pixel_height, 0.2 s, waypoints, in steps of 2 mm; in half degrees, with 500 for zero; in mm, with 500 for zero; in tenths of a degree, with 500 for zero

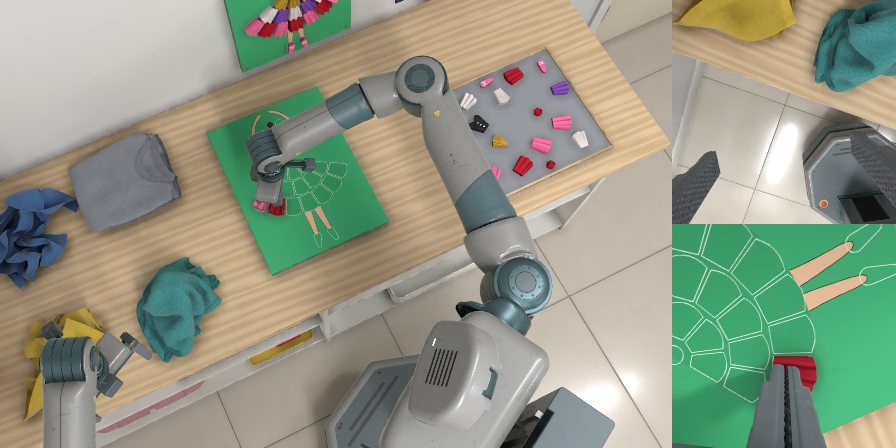R -158 1630 652, 0 100 0, -16 0 -99, 2. L -414 1375 185, 0 100 0, 59 0 81, 128. Base. Camera 2479, -1 94 34, 100 1 0

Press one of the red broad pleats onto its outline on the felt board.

R277199421500500500504 L118384552500500500500 B500500500
